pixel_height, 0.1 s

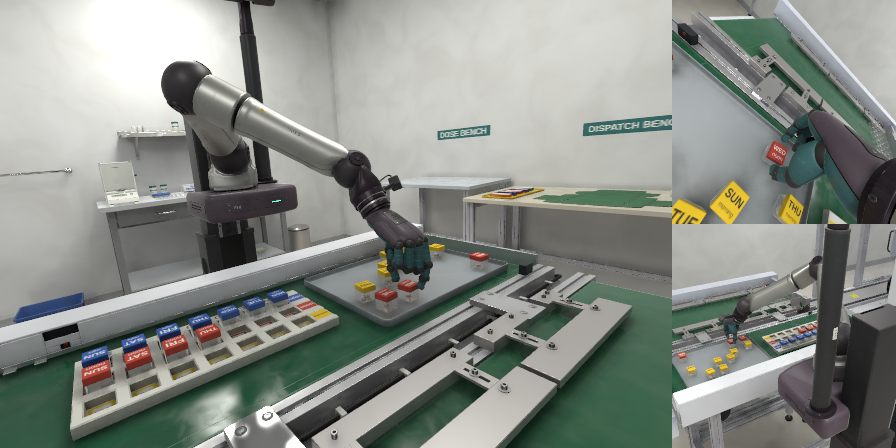R 117 240 597, 0 100 0, 68 0 -73, 25, tips 15 19 125, 15 75 126, 6 44 74, -10 40 66, -21 39 59. Base. Camera 286, -2 21 98, 100 8 0

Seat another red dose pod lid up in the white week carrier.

R407281038500500500501t500500500i500500500m499500500r500501500l500500500 B500500500
